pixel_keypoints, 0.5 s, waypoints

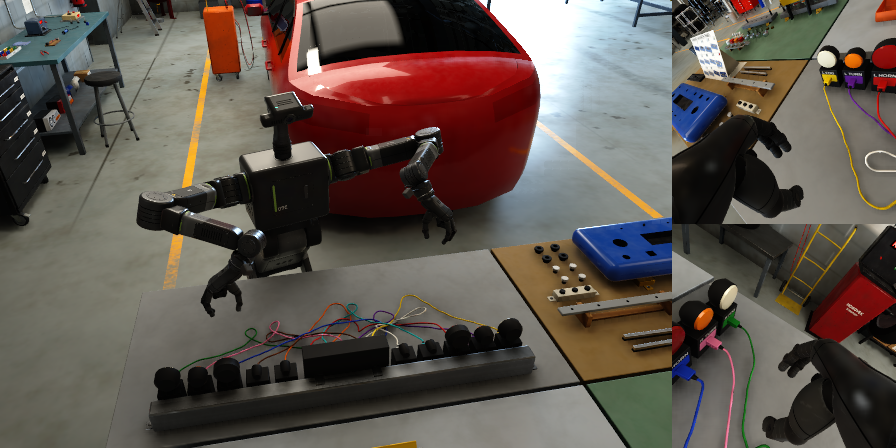R -324 250 1507, 6 90 42, -99 12 -12, 60, tips 15 9 124, 24 84 125, 6 84 125, -10 40 66, -22 39 59. L 329 44 1694, -4 90 44, -89 -23 39, 44, tips 16 -17 124, 24 -76 125, 6 -76 125, -10 -40 66, -22 -39 60. Base. Camera 1191, -3 -84 -55

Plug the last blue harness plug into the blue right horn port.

R380532523399583523375587524t500500500i500501500m500499500l500500500 L603469500590515499606521501t500500500i500500500m500500500r500500500l500499500 B500500500
